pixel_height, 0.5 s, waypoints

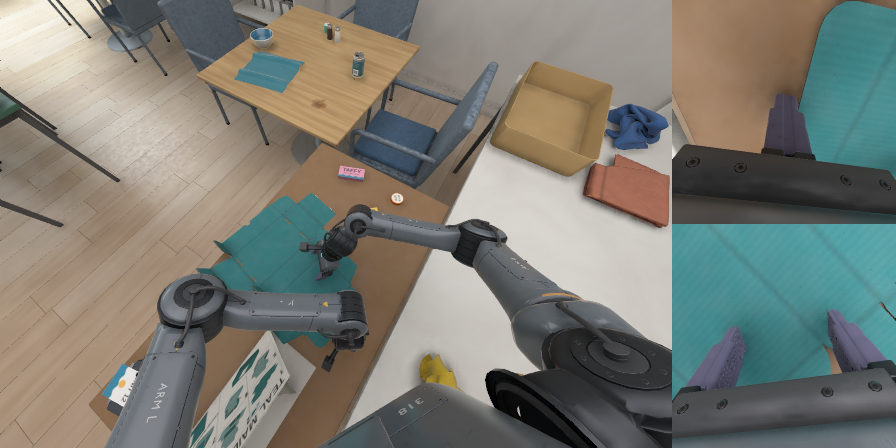R -66 777 199, -40 91 -8, -19 0 98, 86. L 29 786 -13, 0 100 0, -71 0 70, 0. Base. Camera 809, 0 91 42, 100 0 0

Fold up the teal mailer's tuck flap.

R316264028 L344330018500500500501 B500500500
